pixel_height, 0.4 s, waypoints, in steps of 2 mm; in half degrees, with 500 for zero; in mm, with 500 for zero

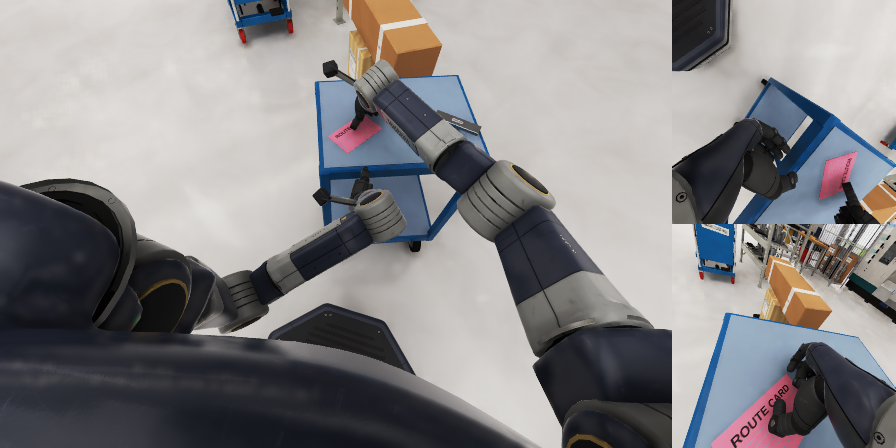R 59 545 586, -23 97 11, 38 -1 92, 27, tips 16 18 106, 16 76 107, 6 44 75, -10 40 67, -22 39 59. L 63 554 394, 13 21 97, 20 -96 18, 28, tips 15 -25 124, 21 -69 125, 4 -68 125, -12 -69 122, -27 -71 109. Camera 1197, 0 90 44, 100 0 0

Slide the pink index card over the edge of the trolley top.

R361125324495499488501t500500500i500500500m500500500r500500500l500500500 L361177322500500500501t500500500i500500500r500500500l500500500
